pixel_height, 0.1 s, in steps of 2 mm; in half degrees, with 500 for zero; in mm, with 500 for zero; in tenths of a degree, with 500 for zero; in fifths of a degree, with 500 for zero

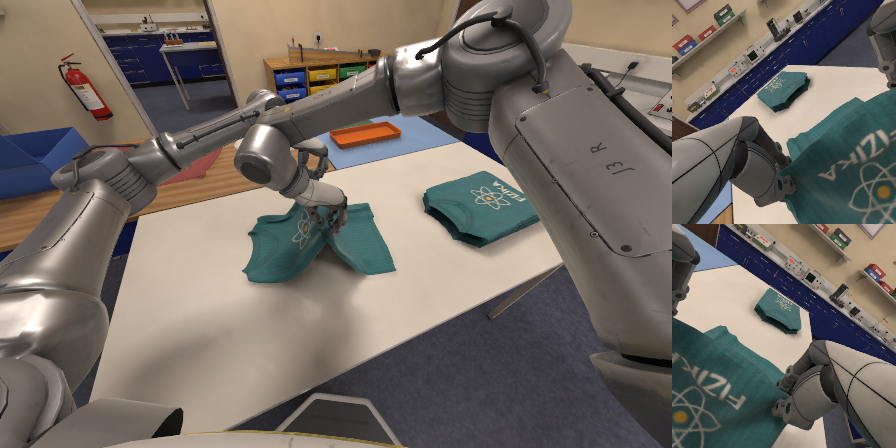R -20 399 383, 1 100 1, 98 -1 20, 2, tips 16 35 135, 25 52 135, 6 55 136, -12 53 132. L -64 402 585, 0 100 -1, -98 0 -21, 3, tips 16 -34 135, 25 -52 135, 7 -54 136, -11 -52 132. Base. Head 6 46. Camera 1380, 0 72 69, 100 0 0

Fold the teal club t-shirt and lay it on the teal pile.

R327218500500500500498t507549475i491474486m499484491r500499500 L314171499500500500497t507450474i493526486m497517491r500501500 B500500500
